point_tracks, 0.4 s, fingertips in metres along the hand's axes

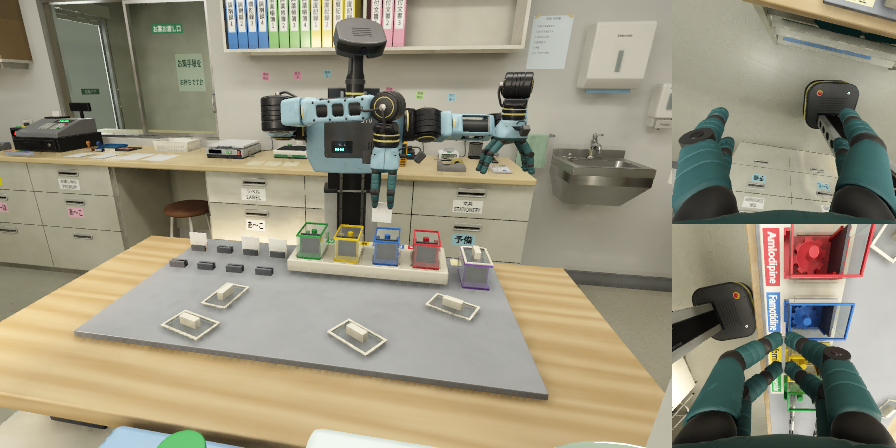R 113 -54 931, -1 94 34, -18 34 -92, 0, tips 18 -7 131, 19 7 131, -19 7 131, -19 -8 130. L 478 -158 1087, 0 94 34, -100 -1 0, 112, tips 19 66 131, 19 -66 131, -19 -66 131, -19 66 131. Base. Camera 1281, 0 -94 -34
0: (384.7, 151.0, 0.890)
1: (382.1, 199.6, 0.940)
2: (381.6, 202.0, 0.922)
3 thumb: (0.018, -0.007, 0.131)
4 index: (0.019, 0.007, 0.131)
5 middle: (-0.019, 0.007, 0.131)
6 ring: (-0.019, -0.008, 0.130)
10: (510.9, 123.5, 1.047)
11: (480.8, 167.1, 1.088)
12: (527.5, 167.3, 1.087)
13 thumb: (0.019, 0.066, 0.131)
14 index: (0.019, -0.066, 0.131)
15 middle: (-0.019, -0.066, 0.131)
16 ring: (-0.019, 0.066, 0.131)
base: (0.000, 0.000, 0.000)

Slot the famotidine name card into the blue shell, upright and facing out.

0: (391.9, 160.6, 0.894)
1: (389.4, 208.6, 0.944)
2: (389.0, 211.1, 0.925)
3 thumb: (0.018, 0.003, 0.127)
4 index: (0.019, -0.011, 0.122)
5 middle: (-0.019, -0.008, 0.123)
6 ring: (-0.019, 0.007, 0.123)
10: (510.6, 123.4, 1.047)
11: (480.5, 166.9, 1.088)
12: (527.2, 167.2, 1.087)
